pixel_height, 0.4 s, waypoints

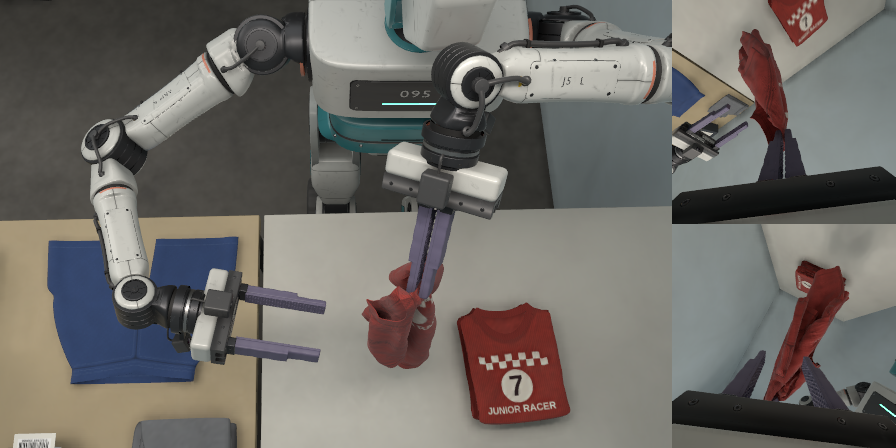R -38 888 111, 98 11 -14, 9 35 93, 67. L 99 738 149, -13 68 -72, 90 -23 -38, 4. Base. Camera 1246, -1 96 29, 100 1 0

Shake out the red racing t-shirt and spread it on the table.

R343328352519497493477 L420283508500500500496 B500500500
